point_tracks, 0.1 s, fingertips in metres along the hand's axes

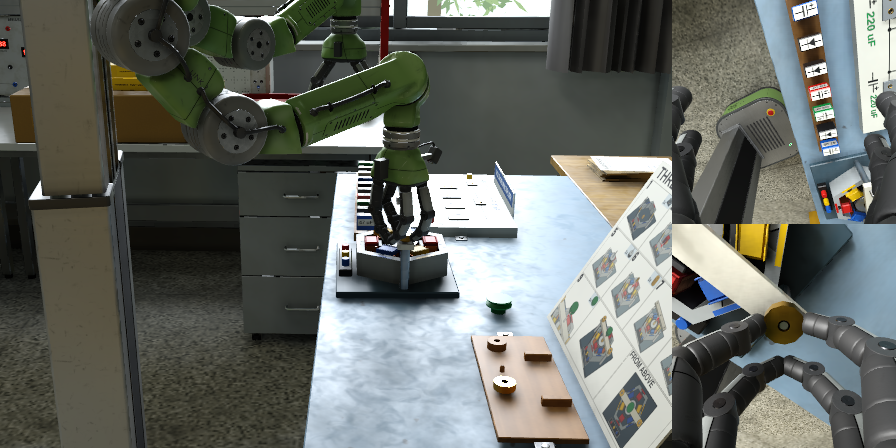R 103 16 1344, 0 95 32, 67 24 -70, 21, tips 18 -18 146, 18 19 146, -18 4 146, -18 -5 146. L 17 -268 1784, 0 94 33, 95 11 -30, 126, tips 18 74 147, 18 -74 147, -18 -74 147, -18 74 147. Base. Camera 574, 0 -94 -33
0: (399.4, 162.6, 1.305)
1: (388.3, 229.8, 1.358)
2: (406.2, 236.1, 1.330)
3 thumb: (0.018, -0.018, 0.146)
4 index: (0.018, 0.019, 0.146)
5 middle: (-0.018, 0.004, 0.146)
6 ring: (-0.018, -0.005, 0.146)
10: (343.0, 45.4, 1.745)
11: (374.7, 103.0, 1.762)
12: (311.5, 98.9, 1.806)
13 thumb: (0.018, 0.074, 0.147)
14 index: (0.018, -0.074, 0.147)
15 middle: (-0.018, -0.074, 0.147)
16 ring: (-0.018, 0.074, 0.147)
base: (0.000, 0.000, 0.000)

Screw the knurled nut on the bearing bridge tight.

0: (399.2, 162.2, 1.305)
1: (391.9, 230.4, 1.354)
2: (402.6, 234.5, 1.335)
3 thumb: (0.018, 0.016, 0.125)
4 index: (0.018, -0.028, 0.112)
5 middle: (-0.018, -0.042, 0.104)
6 ring: (-0.018, 0.042, 0.104)
10: (343.0, 45.4, 1.744)
11: (374.7, 103.0, 1.762)
12: (311.5, 98.9, 1.806)
